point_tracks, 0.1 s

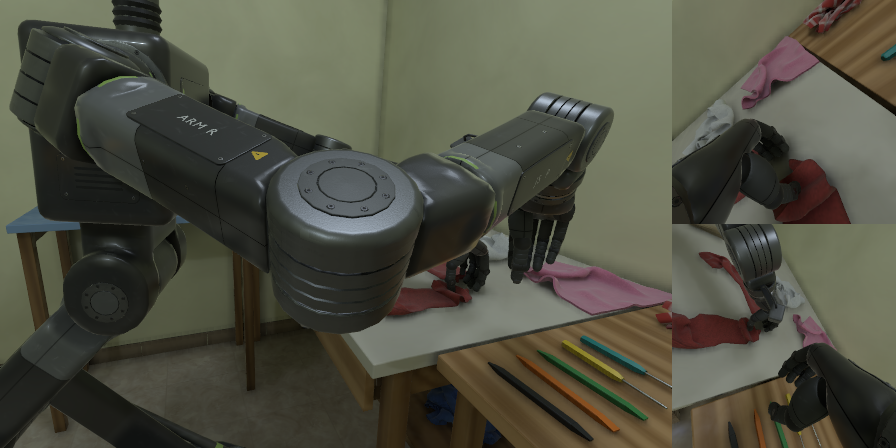R 265 63 555, -4 96 26, 42 -23 88, 37, tips 15 21 124, 21 73 125, 4 73 125, -12 73 122, -28 75 109. L 266 128 790, -7 97 25, -92 4 -40, 44, tips 15 -17 124, 21 -76 125, 4 -76 125, -12 -77 121, -28 -79 109. Base. Camera 1139, 4 -96 -26
0: (530.8, 184.9, 0.524)
1: (516.5, 272.8, 0.530)
2: (516.5, 260.1, 0.580)
3: (0.015, 0.021, 0.124)
4: (0.021, 0.073, 0.125)
5: (0.004, 0.073, 0.125)
6: (-0.012, 0.073, 0.122)
7: (-0.028, 0.075, 0.109)
10: (471.9, 229.2, 0.760)
11: (450.5, 286.3, 0.777)
12: (474.7, 283.2, 0.803)
13: (0.015, -0.017, 0.124)
14: (0.021, -0.076, 0.125)
15: (0.004, -0.076, 0.125)
16: (-0.012, -0.077, 0.121)
17: (-0.028, -0.079, 0.109)
base: (0.000, 0.000, 0.000)

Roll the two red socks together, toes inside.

0: (530.8, 184.9, 0.524)
1: (516.5, 272.8, 0.530)
2: (516.6, 260.1, 0.580)
5: (0.004, 0.072, 0.125)
6: (-0.012, 0.072, 0.121)
7: (-0.027, 0.076, 0.109)
10: (471.8, 229.6, 0.760)
11: (450.7, 286.7, 0.778)
12: (474.6, 283.5, 0.803)
13: (0.015, -0.018, 0.124)
17: (-0.027, -0.078, 0.110)
